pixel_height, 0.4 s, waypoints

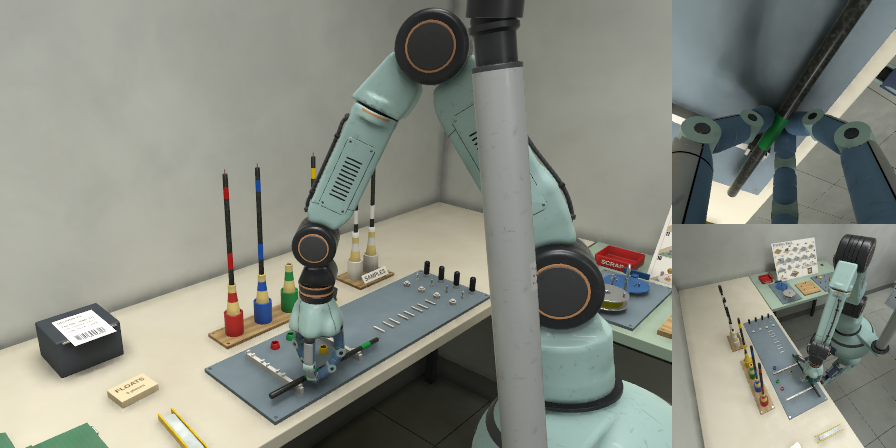R -30 581 862, 0 100 -1, 70 0 -71, 7, tips 0 -17 147, 7 5 145, -7 5 146. Base. Camera 603, 0 33 94, 100 -1 0

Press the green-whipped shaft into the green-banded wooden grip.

R314351057501499499493t500509495i495493496m506492495 B500500500
